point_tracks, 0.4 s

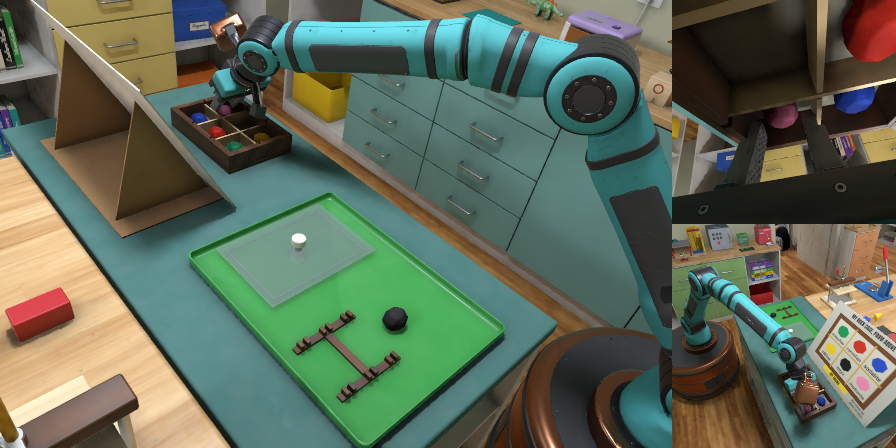R -240 -259 1151, -50 29 82, -73 36 -58, 36. Base. Camera 600, 12 -76 -63
0: (243.9, 74.6, 1.053)
1: (234.8, 100.1, 1.167)
2: (212.6, 106.2, 1.134)
base: (0.000, 0.000, 0.000)

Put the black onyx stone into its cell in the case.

0: (258.9, 56.7, 0.995)
1: (243.2, 84.1, 1.107)
2: (221.5, 91.0, 1.071)
